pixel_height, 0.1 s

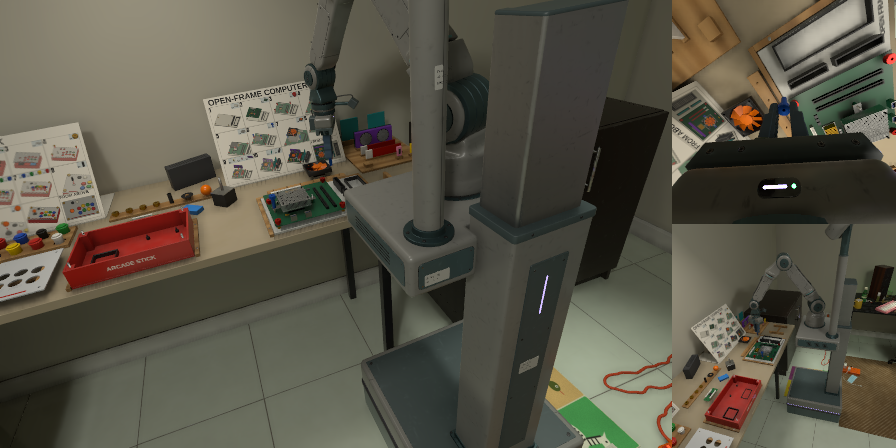R -68 434 1118, 0 100 0, -7 0 -100, 16. Base. Camera 544, -6 52 85, 99 11 0

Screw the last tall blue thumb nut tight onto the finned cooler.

R325154114500448500485
